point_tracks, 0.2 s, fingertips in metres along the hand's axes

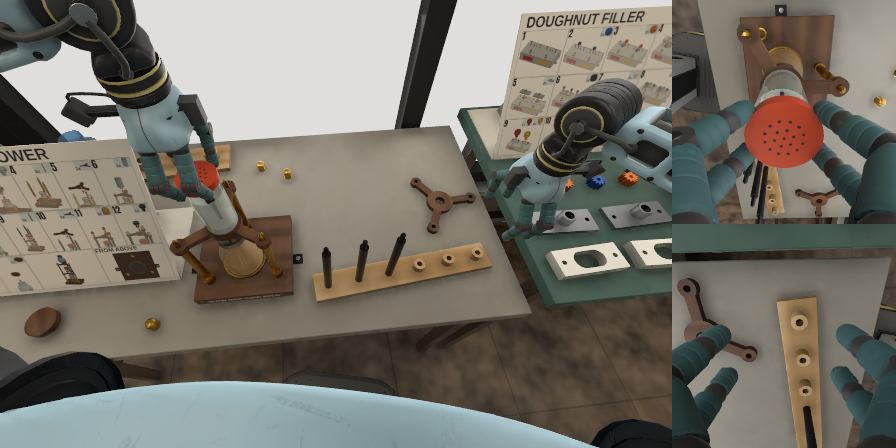R 322 -21 559, 0 52 85, 9 85 -52, 75, tips 19 -46 131, 19 45 131, -19 46 131, -19 -46 131. L -197 -67 421, 0 52 86, -7 -85 52, 40, tips 19 28 131, 19 -28 131, -19 -29 131, -19 29 131. Base. Camera 619, 0 -52 -85
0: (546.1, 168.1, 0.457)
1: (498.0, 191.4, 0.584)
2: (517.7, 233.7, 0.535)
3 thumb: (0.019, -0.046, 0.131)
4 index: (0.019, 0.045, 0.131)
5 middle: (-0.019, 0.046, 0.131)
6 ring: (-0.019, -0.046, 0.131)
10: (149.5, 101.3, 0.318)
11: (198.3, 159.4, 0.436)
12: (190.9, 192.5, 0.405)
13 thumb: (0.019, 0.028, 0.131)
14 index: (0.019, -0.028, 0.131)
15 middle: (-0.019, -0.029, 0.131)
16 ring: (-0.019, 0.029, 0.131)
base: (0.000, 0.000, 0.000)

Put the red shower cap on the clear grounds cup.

0: (546.3, 168.1, 0.457)
1: (498.2, 191.5, 0.584)
2: (517.8, 233.7, 0.535)
4 index: (0.019, 0.046, 0.131)
5 middle: (-0.019, 0.045, 0.131)
6 ring: (-0.019, -0.045, 0.131)
10: (151.4, 104.4, 0.321)
11: (198.4, 165.5, 0.435)
12: (192.8, 190.4, 0.412)
13 thumb: (0.019, 0.018, 0.128)
14 index: (0.019, -0.012, 0.126)
15 middle: (-0.019, -0.013, 0.127)
16 ring: (-0.019, 0.012, 0.127)
